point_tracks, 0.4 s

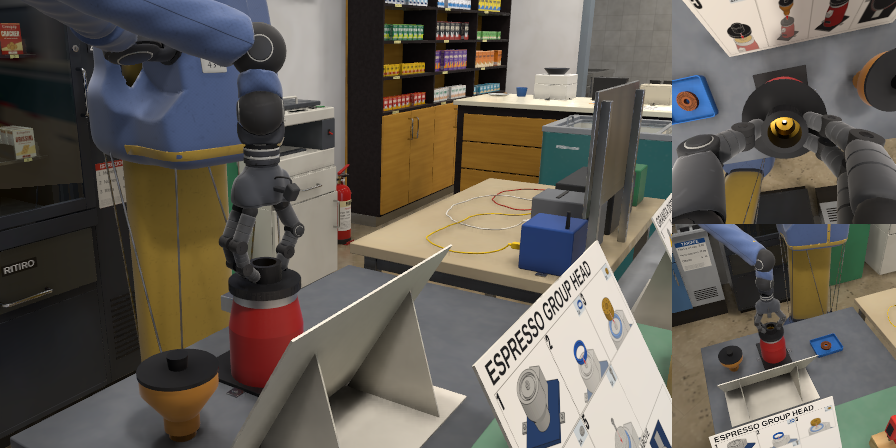R -123 70 1132, 0 96 28, -75 18 -64, 47, tips 0 -36 176, 15 33 177, -15 33 177. Base. Camera 588, 0 -96 -28
0: (261.9, 196.0, 1.098)
1: (279.2, 259.1, 1.153)
2: (247.7, 267.8, 1.110)
3: (0.000, -0.036, 0.176)
4: (0.015, 0.033, 0.177)
5: (-0.015, 0.033, 0.177)
base: (0.000, 0.000, 0.000)

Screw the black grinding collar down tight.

0: (261.7, 195.4, 1.097)
1: (278.8, 263.2, 1.129)
2: (248.8, 262.6, 1.132)
3: (0.000, 0.008, 0.155)
4: (0.015, -0.001, 0.165)
5: (-0.015, -0.001, 0.165)
base: (0.000, 0.000, -0.001)
